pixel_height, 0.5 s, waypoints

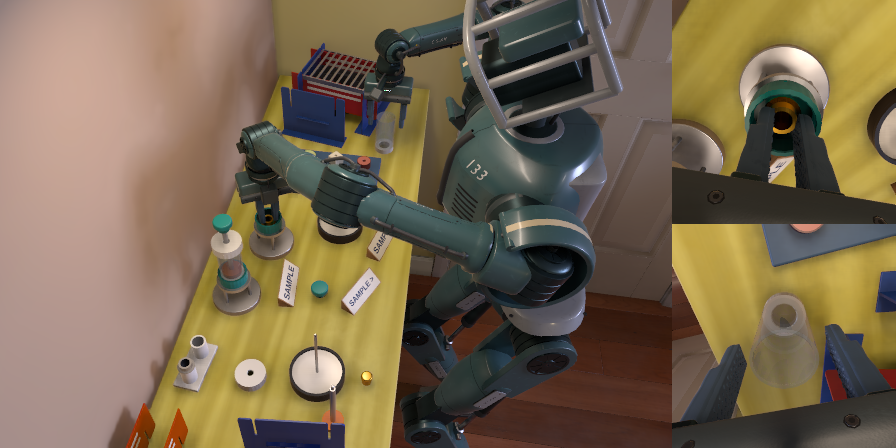R 122 986 1236, 0 100 -1, -98 0 18, 65. L -147 984 915, -1 100 0, 94 1 33, 17. Base. Camera 1075, 0 74 67, 100 0 0

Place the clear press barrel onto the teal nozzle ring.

R385120089500500500475 L267214090500500500502 B500500500
